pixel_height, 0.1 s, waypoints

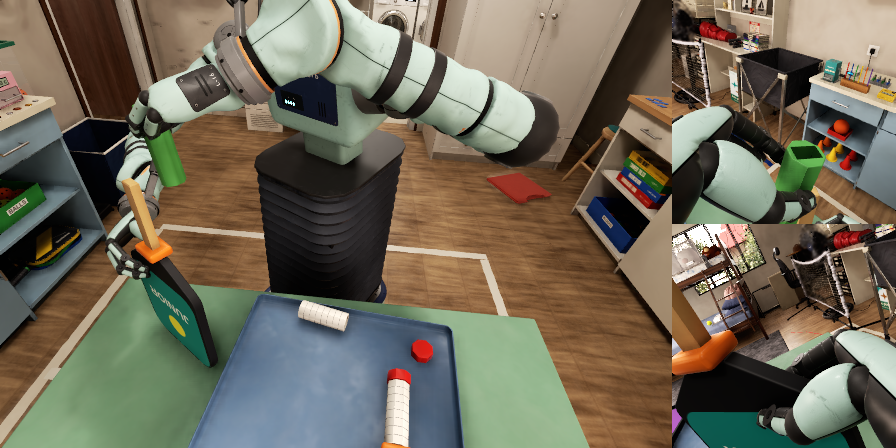R -278 412 400, 74 34 -58, -62 0 -79, 8, tips 12 28 104, 17 48 105, 3 49 105. L -195 169 379, -62 65 43, 57 0 82, 12, tips 14 -22 104, 14 -56 105, 5 -37 52. Base. Camera 599, 3 62 79, 100 -5 0

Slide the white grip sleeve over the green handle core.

R149266184500501500492t502533483i499478489m501489495 L110120437512506518488t502482494i502518493m500500501 B500500500
